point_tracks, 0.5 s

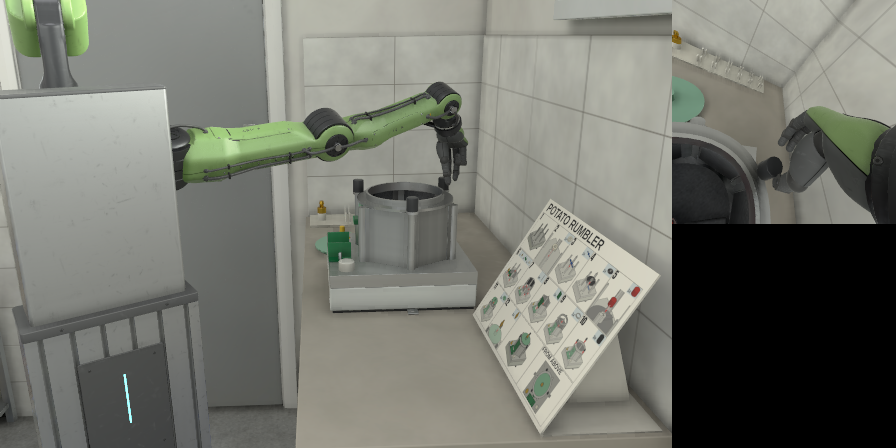R 281 -117 1519, 7 97 25, 41 -25 88, 43, tips 10 17 124, 24 75 125, 6 75 125, -10 40 66. Base. Camera 1360, -2 -95 -30
0: (447.0, 127.7, 1.490)
1: (444.9, 178.5, 1.492)
2: (451.1, 173.9, 1.547)
3: (0.010, 0.017, 0.124)
4: (0.024, 0.075, 0.125)
5: (0.006, 0.075, 0.125)
6: (-0.010, 0.040, 0.066)
base: (0.000, 0.000, 0.000)

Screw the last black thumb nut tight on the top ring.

0: (442.6, 128.8, 1.478)
1: (438.8, 179.7, 1.476)
2: (442.3, 176.3, 1.533)
3: (0.016, 0.019, 0.124)
5: (0.006, 0.076, 0.125)
base: (0.000, 0.000, 0.002)
